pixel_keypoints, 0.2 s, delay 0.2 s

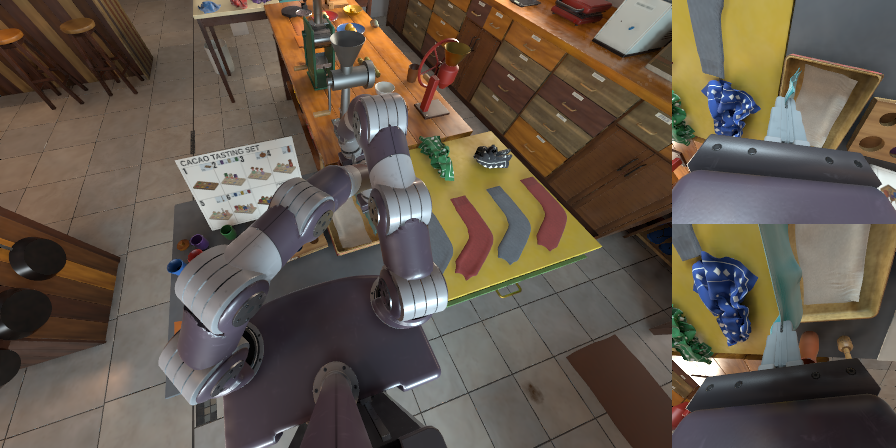R 84 -196 871, 23 40 89, -93 37 8, 2. L 141 -39 784, 24 40 88, -93 37 8, 2. Base. Camera 845, 0 -49 -87

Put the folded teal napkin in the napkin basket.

R516397522523427519521428518 L536460526538486521541484522 B500500500
